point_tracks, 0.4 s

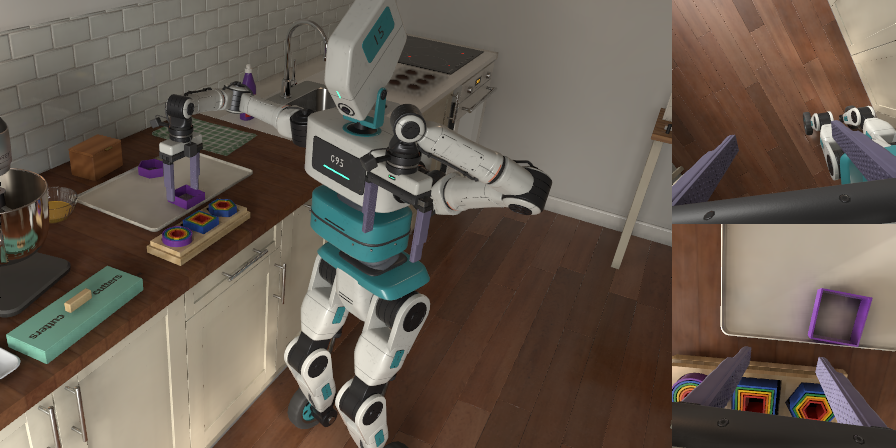R -450 -98 1957, -8 87 49, 52 -38 76, 90. L 114 34 1383, -8 86 50, -66 -42 62, 128. Base. Camera 1017, 8 -86 -50
0: (180.6, 152.0, 1.898)
1: (168.7, 196.2, 1.915)
2: (194.6, 183.3, 1.999)
10: (397.5, 187.9, 1.323)
11: (365.5, 224.3, 1.429)
12: (416.4, 255.3, 1.337)
base: (0.000, 0.000, 0.000)

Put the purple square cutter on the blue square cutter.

0: (183.3, 143.8, 1.979)
1: (171.5, 186.0, 1.998)
2: (197.0, 174.1, 2.080)
10: (397.4, 187.9, 1.323)
11: (365.4, 224.4, 1.429)
12: (416.4, 255.3, 1.337)
